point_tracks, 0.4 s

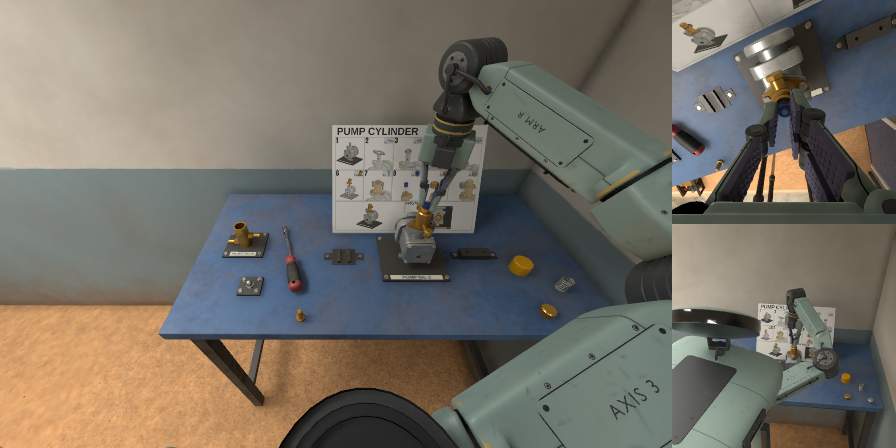R 201 -55 537, 0 73 69, 92 27 -29, 11. Base. Camera 532, 0 -73 -69
0: (444.9, 145.3, 0.455)
1: (420.7, 196.0, 0.542)
2: (435.6, 199.5, 0.533)
base: (0.000, 0.000, 0.000)

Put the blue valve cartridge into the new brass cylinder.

0: (443.9, 148.4, 0.459)
1: (420.8, 198.3, 0.546)
2: (434.0, 201.5, 0.538)
